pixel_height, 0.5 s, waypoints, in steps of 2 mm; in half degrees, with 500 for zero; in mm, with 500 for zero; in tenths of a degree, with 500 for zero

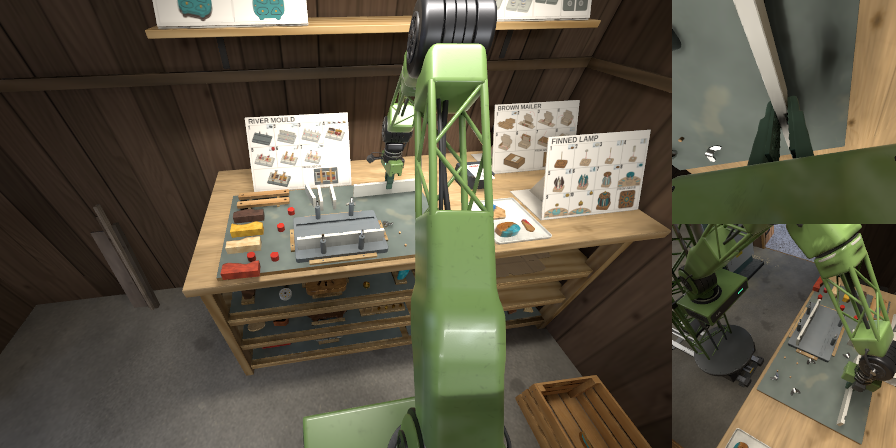R 208 636 920, 0 100 0, -17 0 99, 11. Base. Camera 1534, 0 67 74, 100 0 0

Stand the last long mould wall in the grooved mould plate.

R380171498500428500489 B500500500
